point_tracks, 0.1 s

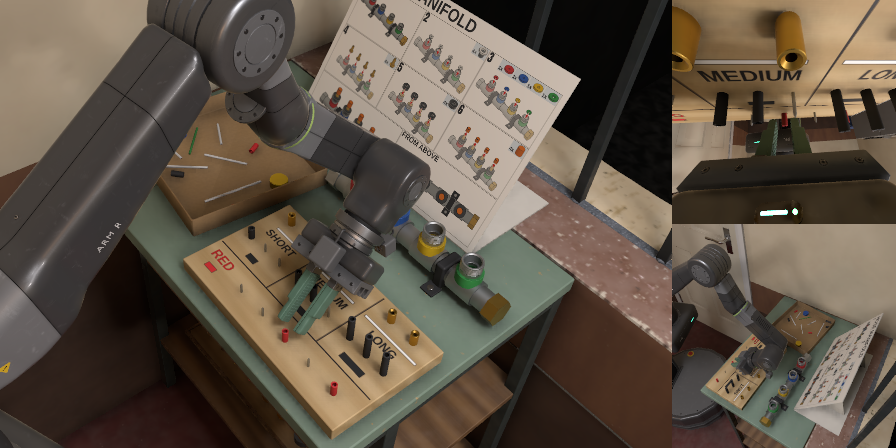R -52 123 995, -57 82 4, 73 53 -44, 19. Base. Camera 855, 7 -69 -72
0: (347.5, 242.2, 0.990)
1: (284.3, 309.2, 1.003)
2: (305.3, 326.6, 0.986)
base: (0.000, 0.000, 0.000)

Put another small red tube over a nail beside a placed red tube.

0: (356.3, 210.9, 0.982)
1: (294.1, 279.5, 0.999)
2: (315.5, 296.4, 0.982)
